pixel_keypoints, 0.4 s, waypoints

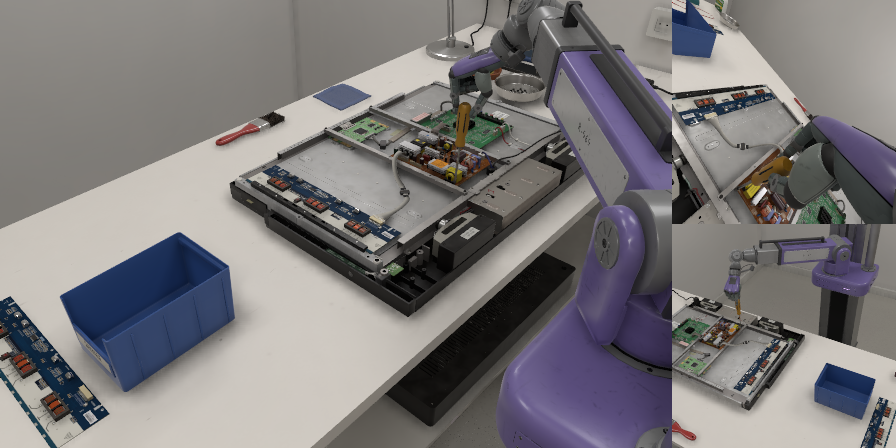R 257 -230 1223, 1 80 60, -90 -25 36, 2, tips 16 30 122, 16 62 122, 7 32 70, -8 29 64, -17 31 57. Camera 1596, -2 -80 -59

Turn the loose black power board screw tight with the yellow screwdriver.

R633246502629333502623330502t503532484i506469488m500500501r500500499l501500501
